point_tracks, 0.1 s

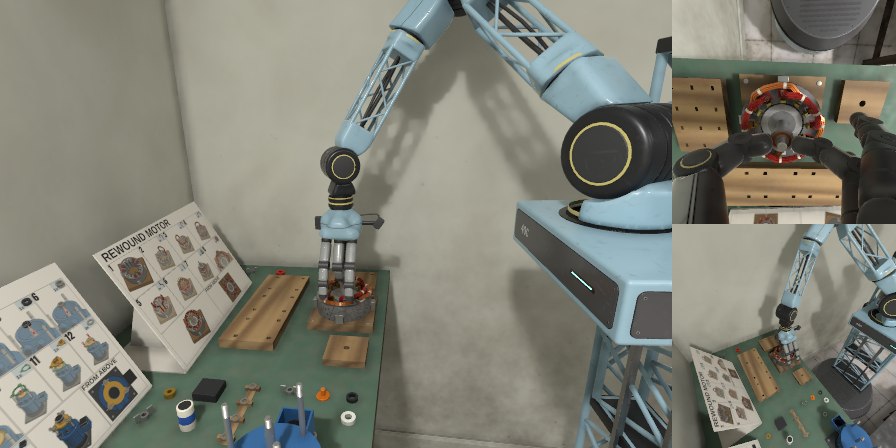R 18 128 991, 3 96 28, -19 28 -94, 21, tips 0 -26 159, 30 94 177, 0 19 160, -30 95 176. Base. Camera 1292, -4 -95 -30
0: (340.8, 228.5, 0.957)
1: (343.6, 270.9, 1.010)
2: (340.8, 277.5, 0.971)
3: (0.000, -0.026, 0.159)
4: (0.030, 0.094, 0.177)
5: (0.000, 0.019, 0.160)
6: (-0.030, 0.095, 0.176)
base: (0.000, 0.000, 0.000)

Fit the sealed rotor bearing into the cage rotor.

0: (341.2, 230.7, 0.958)
1: (343.5, 274.1, 1.004)
2: (341.7, 278.4, 0.979)
3: (0.000, -0.019, 0.155)
5: (0.000, 0.009, 0.156)
6: (-0.030, 0.096, 0.176)
